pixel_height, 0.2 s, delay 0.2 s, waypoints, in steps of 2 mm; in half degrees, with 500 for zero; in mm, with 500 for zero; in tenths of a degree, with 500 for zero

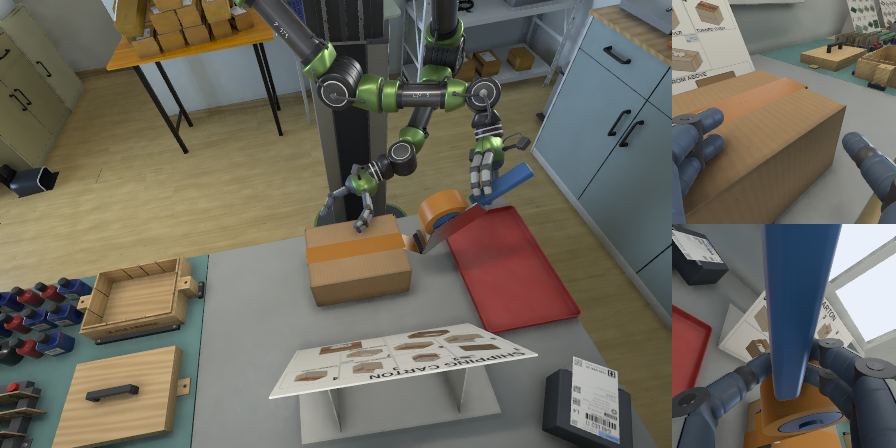R 268 584 500, -26 22 -94, -55 -83 -4, 15, tips 0 -16 143, 12 17 147, -12 16 146. L -61 705 558, -53 24 -82, -82 12 56, 96, tips 0 57 146, 12 -56 147, -12 -57 146. Base. Camera 1611, -8 79 61, 99 11 0

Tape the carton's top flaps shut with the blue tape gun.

R487200505500501508486t500529485i500473487m500473487 L341218449505500501496t500501500i500500500m500507501 B500501500
